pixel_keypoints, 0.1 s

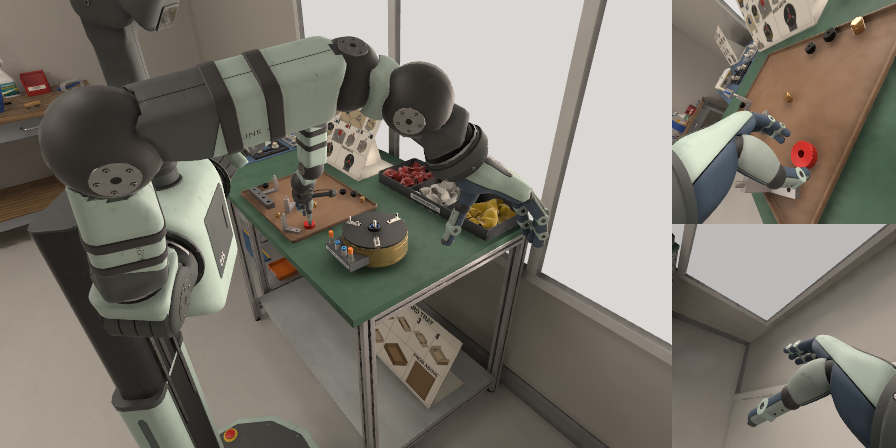R 186 13 516, 7 84 54, 100 -9 1, 81, tips 13 -10 103, 18 89 104, 3 89 105, -11 90 102. L -90 -21 1376, 7 84 54, 24 51 -83, 48, tips 13 -9 104, 20 -69 105, 6 -69 105, -8 -34 56. Base. Camera 762, -7 -84 -54

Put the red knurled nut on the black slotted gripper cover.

R665376500 L467441502474497505470483499t500500500i500500500m500499500r500500500 B500500500
